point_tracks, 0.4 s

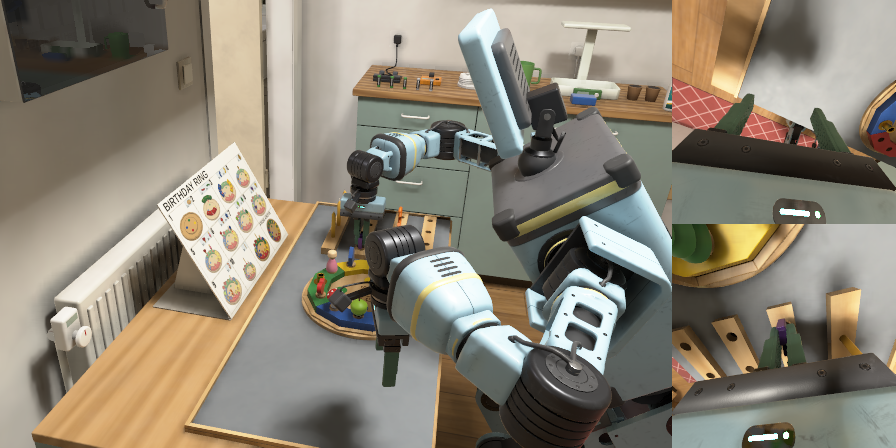R 67 41 1540, -3 89 45, -98 -12 18, 9. L 82 226 958, -3 90 44, -5 -45 89, 80. Base. Camera 781, 3 -89 -45
0: (362.4, 197.4, 1.486)
1: (365.6, 239.2, 1.538)
2: (354.8, 237.8, 1.543)
10: (389.5, 298.9, 0.905)
11: (380.6, 340.7, 1.003)
12: (388.5, 380.2, 0.914)
base: (0.000, 0.000, 0.000)

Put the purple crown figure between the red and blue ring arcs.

0: (364.5, 179.4, 1.458)
1: (365.8, 222.4, 1.510)
2: (358.3, 221.5, 1.514)
10: (389.5, 299.0, 0.905)
11: (380.6, 340.7, 1.003)
12: (388.5, 380.3, 0.914)
